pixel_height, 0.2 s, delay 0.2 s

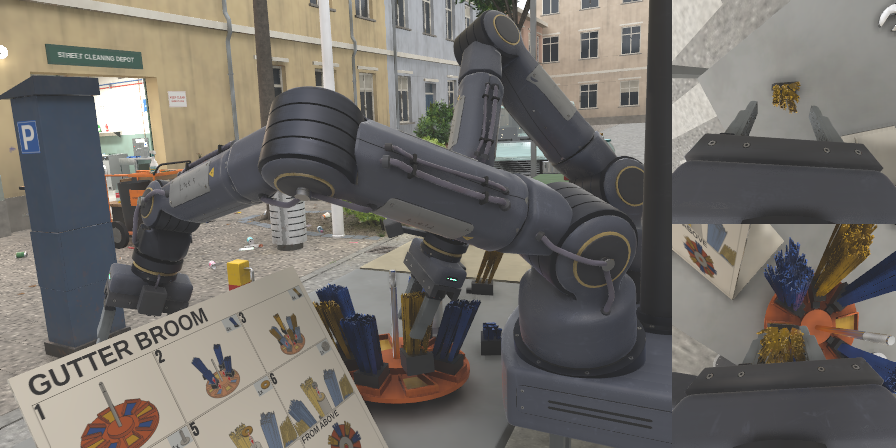R 100 316 848, -37 92 14, -23 -23 95, 44. L -320 307 781, -39 92 2, 83 34 44, 75. Base. Camera 473, -1 18 98, 100 6 0

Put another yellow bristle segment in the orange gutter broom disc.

R411326148500500500482 L131348166 B500500500
